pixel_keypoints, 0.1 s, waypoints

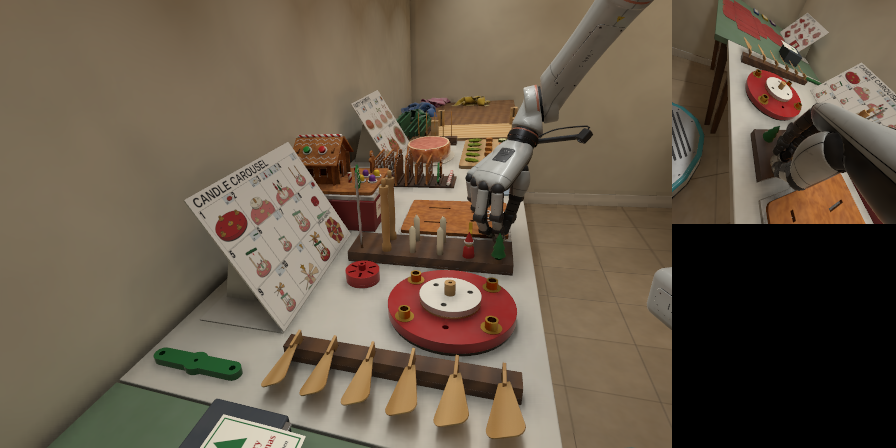R 371 11 909, 7 92 39, -84 26 -48, 9, tips 22 51 176, 34 81 178, 9 82 178, -14 57 87, -30 57 79. Base. Camera 485, -10 -91 -41

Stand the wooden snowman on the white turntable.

R665413484663489482658493487t501505498i499497499m500496498r500501496l500501497 B500500500
